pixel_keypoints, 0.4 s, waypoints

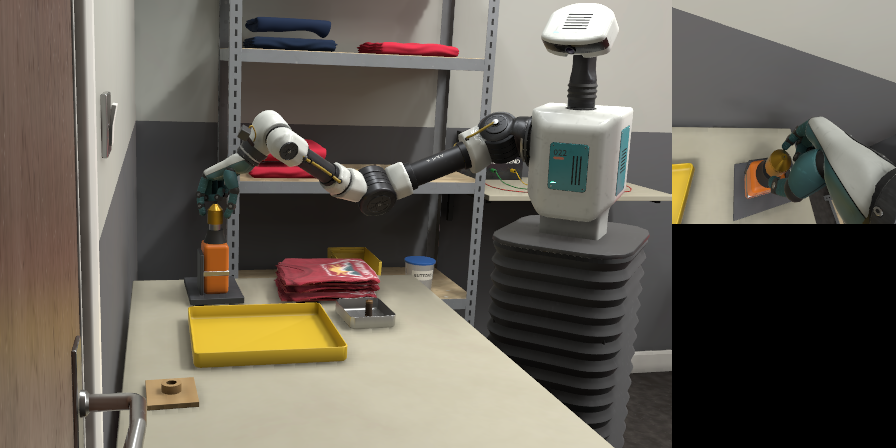R -272 -29 1753, -12 99 -3, -95 -11 29, 28, tips 15 17 124, 15 77 126, 7 43 70, -10 41 62, -22 40 56. Base. Camera 539, 4 -98 -20

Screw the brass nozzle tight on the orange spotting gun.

R380401477388479506370480489t500500500i500499500m500500504r500500504l500500501 B500500500
